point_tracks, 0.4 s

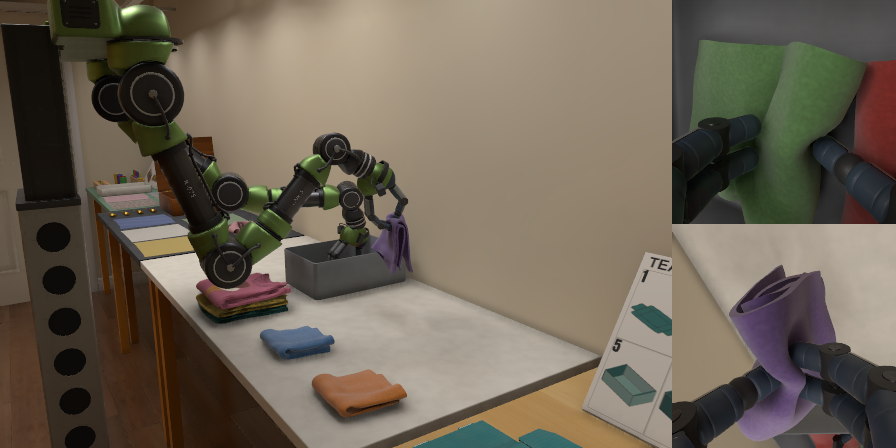R 133 -5 1351, 35 86 37, -92 39 -3, 3, tips 0 -9 141, 12 11 144, -12 12 145. L 16 143 1702, -35 93 7, 80 26 53, 33, tips 0 28 146, 12 -23 147, -12 -23 146. Base. Camera 538, -3 -98 -21
0: (373.9, 176.8, 1.307)
1: (394.6, 219.1, 1.351)
2: (385.7, 222.9, 1.351)
3: (0.000, -0.009, 0.141)
4: (0.012, 0.011, 0.144)
5: (-0.012, 0.012, 0.145)
10: (354.2, 233.3, 1.693)
11: (347.1, 271.9, 1.716)
12: (333.0, 268.1, 1.688)
13: (0.000, 0.028, 0.146)
14: (0.012, -0.023, 0.147)
15: (-0.012, -0.023, 0.146)
base: (0.000, 0.000, 0.000)

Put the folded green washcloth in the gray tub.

0: (373.9, 176.8, 1.307)
1: (394.0, 219.3, 1.351)
2: (386.4, 222.6, 1.351)
3: (0.000, 0.013, 0.129)
4: (0.012, -0.009, 0.135)
5: (-0.012, -0.009, 0.135)
10: (355.5, 230.9, 1.695)
11: (350.7, 269.6, 1.722)
12: (335.6, 266.5, 1.692)
13: (0.000, 0.028, 0.145)
14: (0.012, -0.027, 0.146)
15: (-0.012, -0.026, 0.146)
